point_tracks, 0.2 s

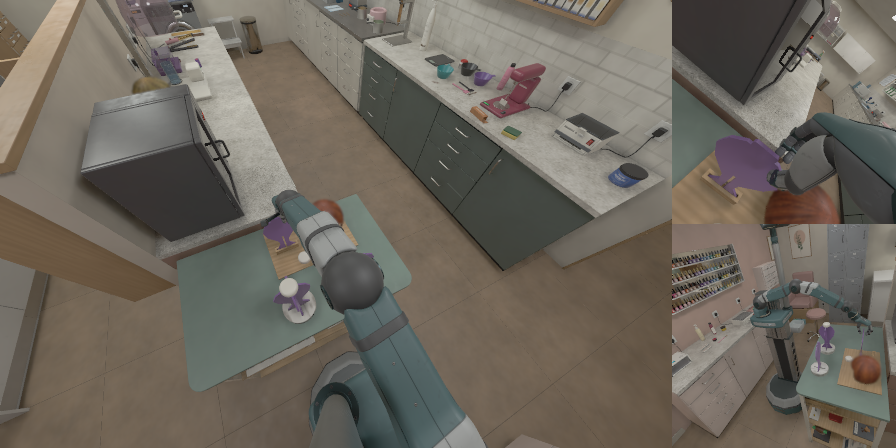R -205 -27 861, -5 55 83, -43 -76 48, 21, tips 15 29 124, 21 65 125, 4 66 125. Base. Head 63 57. Camera 970, 0 -54 -84
0: (276.4, 195.5, 0.761)
1: (283.4, 220.0, 0.851)
2: (280.0, 212.0, 0.871)
3: (0.015, 0.029, 0.124)
4: (0.021, 0.065, 0.125)
5: (0.004, 0.066, 0.125)
base: (0.000, 0.000, 0.000)
head: (1.098, 1.001)

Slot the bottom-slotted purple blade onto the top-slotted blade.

0: (277.8, 200.2, 0.782)
1: (284.1, 223.1, 0.874)
2: (281.3, 216.4, 0.890)
3: (0.015, 0.032, 0.124)
4: (0.021, 0.062, 0.125)
5: (0.004, 0.065, 0.125)
